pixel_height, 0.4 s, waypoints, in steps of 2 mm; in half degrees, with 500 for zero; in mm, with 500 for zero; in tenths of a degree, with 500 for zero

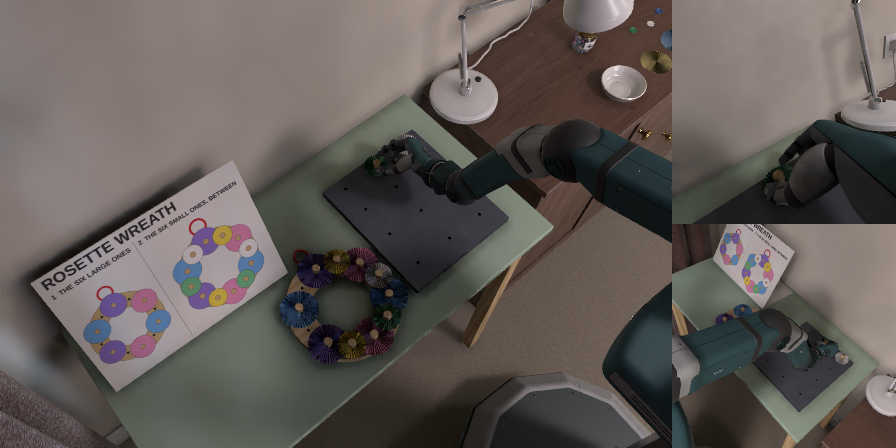R 97 1278 876, -81 57 12, 14 0 99, 18, tips 15 24 125, 15 70 125, 7 44 74. Base. Camera 2132, 0 87 49, 100 1 0

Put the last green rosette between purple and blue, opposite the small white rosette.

R379161421500500500491t500508499i500492499m500500499 B500500500
